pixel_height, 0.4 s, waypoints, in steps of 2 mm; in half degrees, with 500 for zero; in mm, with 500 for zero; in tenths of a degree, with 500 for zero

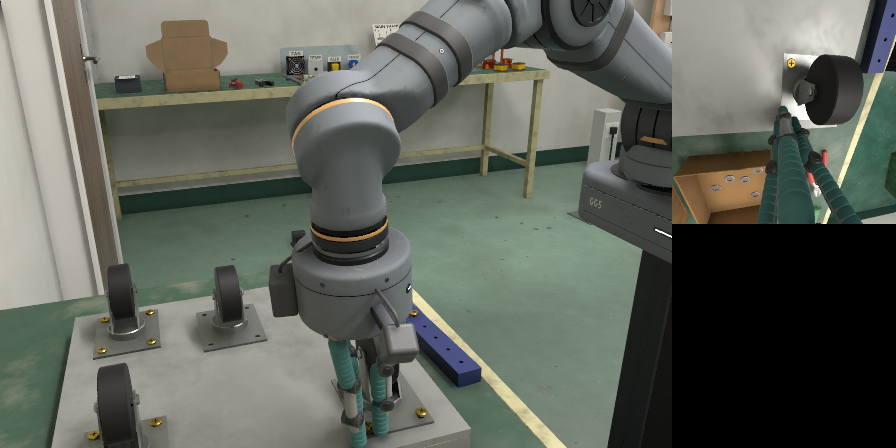R 19 390 470, 6 99 9, 45 -11 89, 15. Base. Camera 1215, -1 36 93, 100 2 0

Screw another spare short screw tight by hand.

R357419413500601501486 B500500500
